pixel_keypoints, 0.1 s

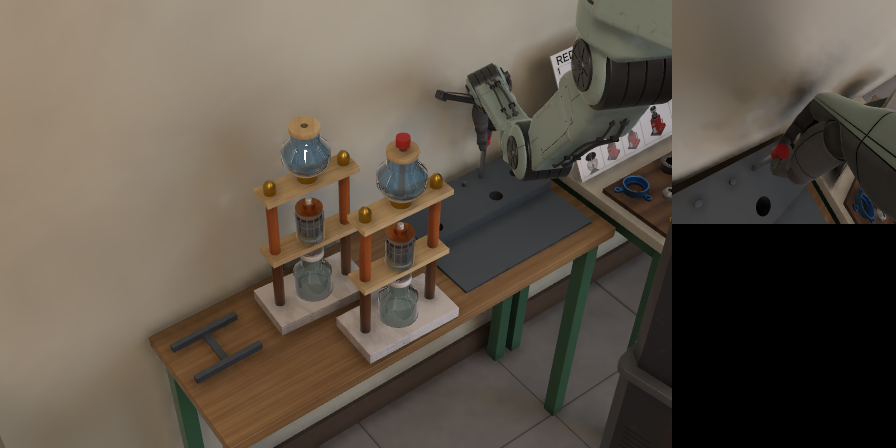R 336 -193 2190, 3 73 68, 38 -64 67, 9, tips 20 37 149, 21 77 150, 8 52 89, -13 49 79. Base. Camera 1509, -2 -73 -68

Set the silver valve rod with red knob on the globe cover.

R652301498647371499649363497t501514496i502486496m500499496r500500497
